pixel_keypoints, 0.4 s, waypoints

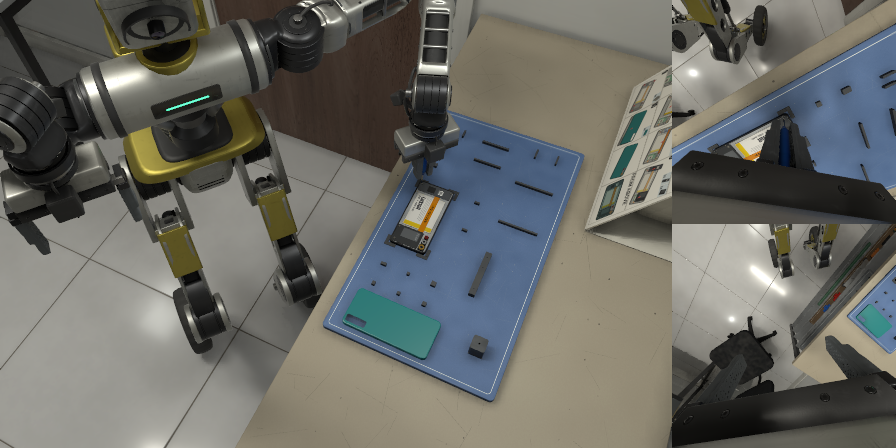R -319 4 825, 4 55 83, 92 -35 19, 110. L 171 -106 1255, 5 55 84, 93 -33 16, 12. Base. Camera 1059, -4 -55 -83

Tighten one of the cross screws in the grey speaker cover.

R216417500 L591357499591413500581422497 B500500499
